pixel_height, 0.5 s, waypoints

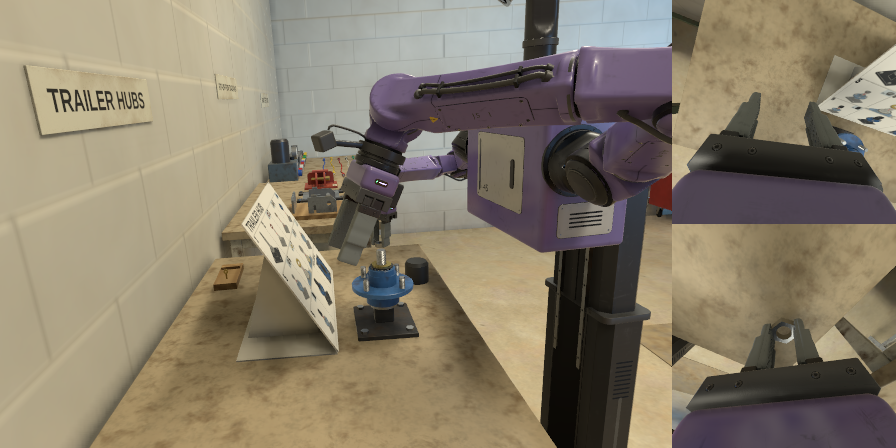R 106 420 1300, 0 100 -1, -73 0 69, 29. L -2 207 624, -42 90 -9, -20 0 98, 63. Base. Camera 461, -2 26 96, 100 7 0

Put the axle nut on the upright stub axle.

R367232100501433500488 L342247253 B500500500
